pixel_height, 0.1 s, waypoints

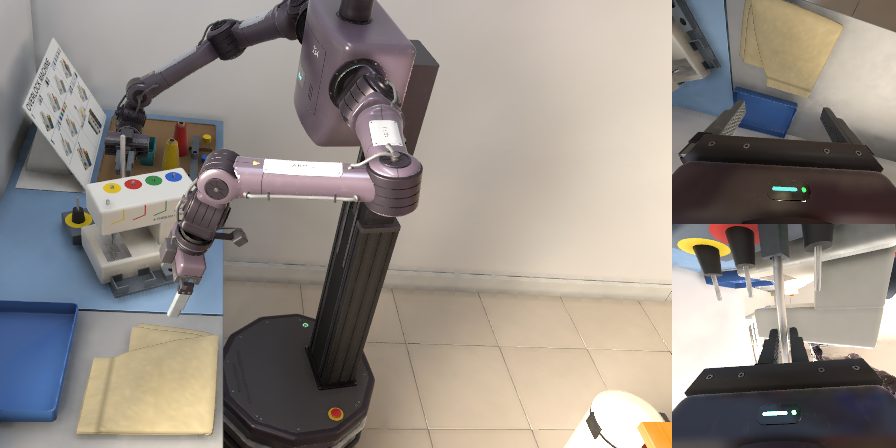R -359 1111 1537, 12 17 -98, 99 0 12, 16. L -140 962 981, -26 97 3, 27 10 -96, 110. Base. Camera 1282, 11 61 79, 98 -18 0

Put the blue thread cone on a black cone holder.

R122168172499500500514 L170285320 B500500500
